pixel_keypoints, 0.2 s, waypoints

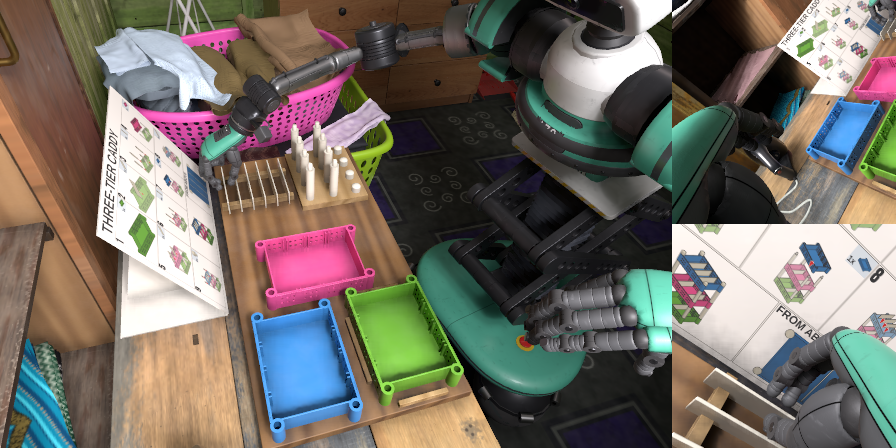R -252 -96 1034, -4 70 71, -95 19 -23, 12, tips 15 33 124, 24 60 125, 6 60 125, -10 40 66, -21 39 60. L 251 114 451, -28 61 74, 90 43 -1, 96, tips 15 12 123, 21 -106 124, 4 -106 125, -12 -107 122, -28 -104 102. Base. Camera 752, 4 -70 -72

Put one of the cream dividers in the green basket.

R381376510395439509381443509t500500499i500500500m500500500r500501500l500500500 L854576500 B500500500
